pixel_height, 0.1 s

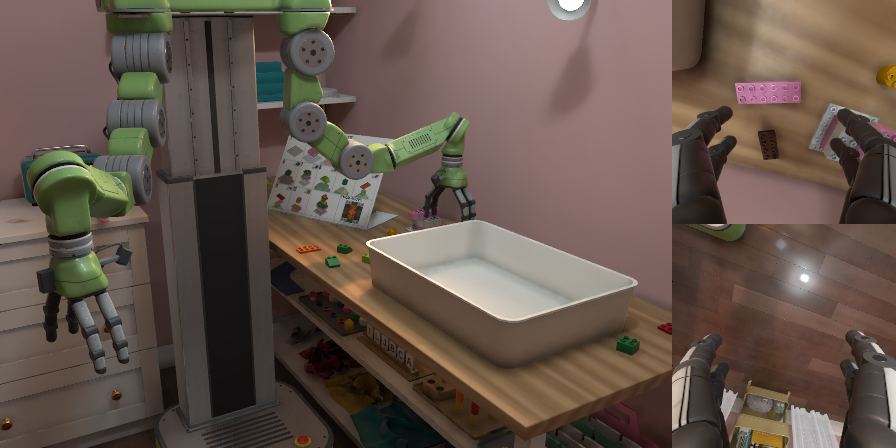R -388 469 875, 0 100 0, 75 0 -66, 126, tips 18 -74 147, 18 74 147, -18 74 147, -18 -74 147. L 318 543 1757, -2 100 -1, -72 -1 70, 111, tips 19 64 147, 18 -63 147, -18 -63 147, -18 63 147. Base. Camera 627, 0 30 95, 100 1 0

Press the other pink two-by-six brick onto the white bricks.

R085343158 L450221071501495498501t500500500i500500500m500500500r500500500
